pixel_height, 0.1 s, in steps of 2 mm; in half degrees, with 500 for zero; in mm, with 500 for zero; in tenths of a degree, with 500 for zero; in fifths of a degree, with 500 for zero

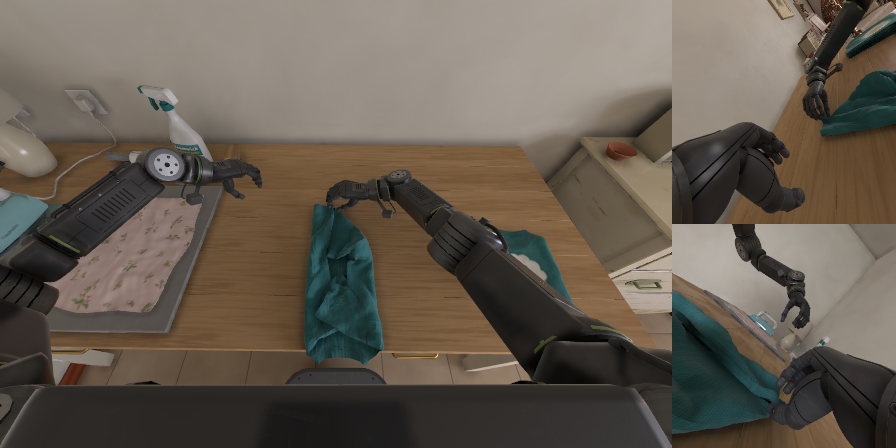R -3 572 473, -57 82 4, -82 -57 6, 20, tips 13 23 104, 17 56 105, 3 56 105, -10 56 102, -23 58 91. L -226 466 442, 20 97 15, -76 25 -60, 40, tips 12 -13 104, 18 -66 106, 3 -66 106, -10 -66 102, -23 -67 91. Base. Head 0 54. Camera 1403, 0 82 58, 100 0 0

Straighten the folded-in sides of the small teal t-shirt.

R335205415500500500503t500497500i500503500m500502500r500503500l500503500 L249189468500500500500t500500500i500500500m500500500r500500500l500500500
